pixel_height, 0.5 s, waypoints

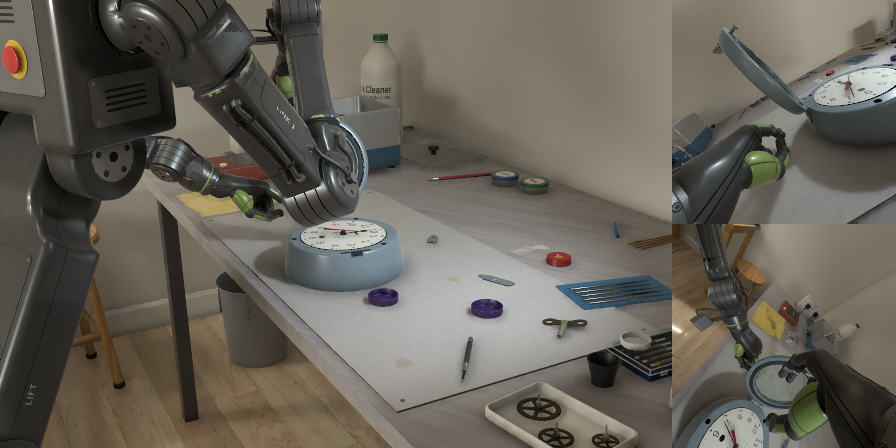R -81 307 1402, 15 99 4, -31 1 95, 52, tips 15 13 125, 24 80 125, 7 81 125, -10 40 66, -21 39 59. L -150 528 1492, 36 93 -9, -88 31 -36, 0, tips 33 -78 94, 29 -110 122, 5 -40 64, -10 -38 59, -22 -37 54. Base. Camera 554, -1 33 94, 100 4 0

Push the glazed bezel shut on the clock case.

R273114250502500495501t500500500i500500500m500500500r499500500l500500500 L267230026500500500500i500500500m500501501r500500500l500500500
